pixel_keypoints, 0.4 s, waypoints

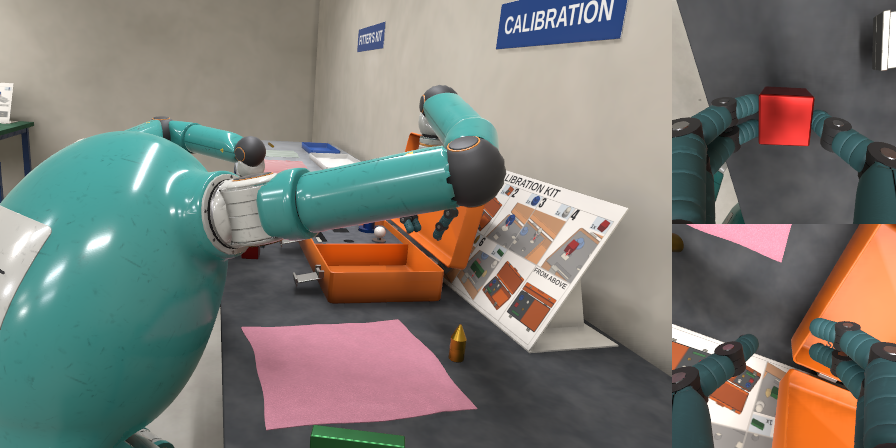R 174 8 1053, -7 96 26, -67 -24 71, 41, tips 0 -30 145, 12 29 146, -12 29 147. L -214 44 1364, -6 91 41, 100 5 3, 37, tips 0 29 145, 12 -26 147, -12 -26 147. Base. Camera 441, 7 -97 -25

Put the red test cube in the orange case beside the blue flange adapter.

R594414500598511502577500498t500500500i500500500m500500500 L414449497423516497406515498t500483495i500514496m500514496 B500500500
